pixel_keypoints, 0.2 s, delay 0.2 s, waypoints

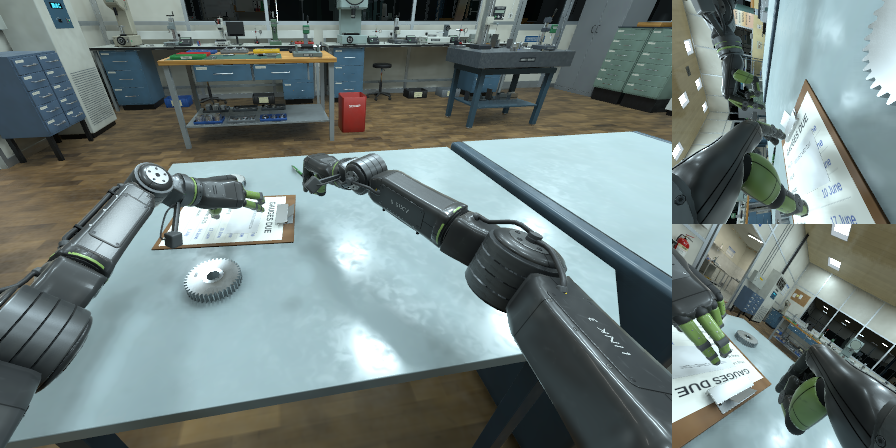R -72 -89 748, -36 46 81, -46 -84 28, 0, tips 21 44 81, 17 48 124, 6 43 75, -10 40 66, -22 39 60. L -239 -33 732, -4 23 97, -97 23 -9, 93, tips 15 7 124, 24 -101 125, 6 -101 125, -10 -40 66, -21 -39 60. Camera 431, 0 -83 -56

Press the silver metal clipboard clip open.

R479408506466458504462446507t500500500i500500501m499500501r500500500l500500500 L377438518378486512417441519t500501500i500500500m500500500r500500500l500500499
